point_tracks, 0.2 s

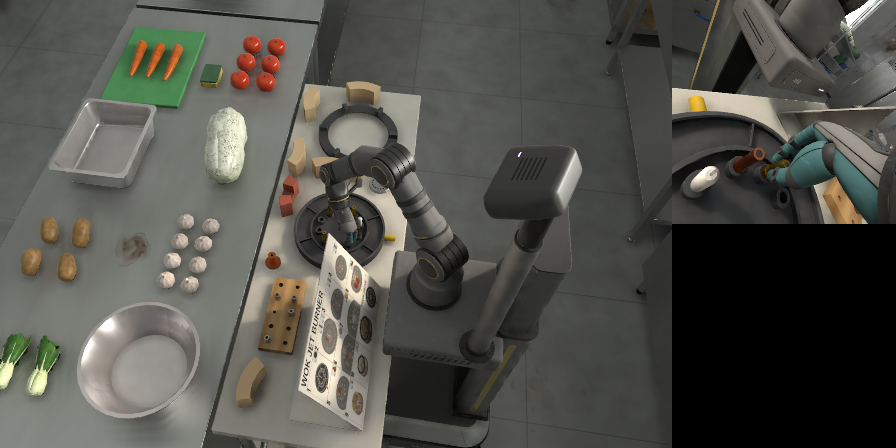R 41 40 1772, 1 56 83, 32 78 -53, 8, tips 13 29 106, 18 49 106, 3 49 105. Base. Camera 1560, -1 -56 -83
0: (348.7, 213.7, 1.672)
1: (347.0, 232.8, 1.779)
2: (350.1, 240.2, 1.765)
3: (0.013, 0.029, 0.106)
4: (0.018, 0.049, 0.106)
5: (0.003, 0.049, 0.105)
base: (0.000, 0.000, 0.000)

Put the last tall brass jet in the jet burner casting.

0: (348.6, 213.8, 1.673)
1: (346.6, 232.5, 1.780)
2: (350.1, 240.6, 1.764)
3: (0.013, 0.028, 0.105)
4: (0.018, 0.050, 0.106)
5: (0.003, 0.052, 0.105)
